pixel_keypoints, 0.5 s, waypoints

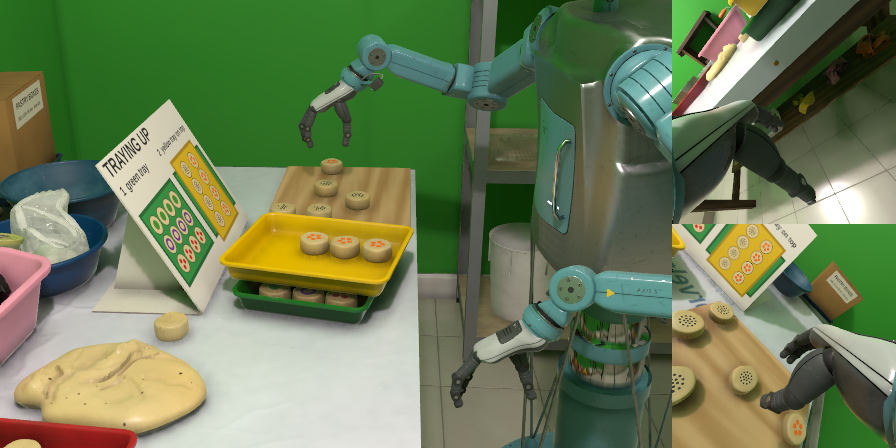R -19 -188 1830, 1 92 38, -100 2 -3, 64, tips 15 7 125, 21 86 126, 4 87 126. L 252 271 1286, 1 92 39, 100 -3 3, 96, tips 15 12 123, 21 -106 124, 4 -106 125. Base. Camera 1449, -1 -92 -39

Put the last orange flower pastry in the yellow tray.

R494300562512374559475373564t500500500i500500500m500500500 L661655500 B500500500
